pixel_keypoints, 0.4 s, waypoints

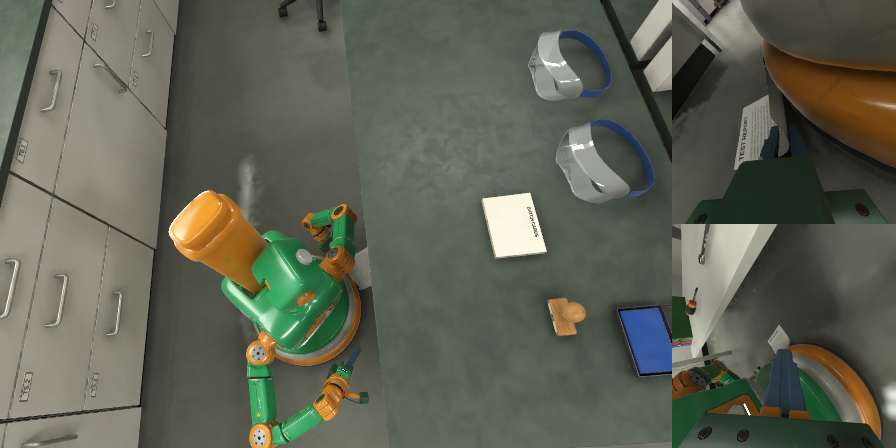R 66 401 1259, 40 -37 84, -21 85 48, 0. L 46 155 1640, 65 72 26, -75 54 38, 13. Camera 1610, -13 -35 -93

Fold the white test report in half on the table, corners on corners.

R505728500521683498519693501 L491524501508557500511553503
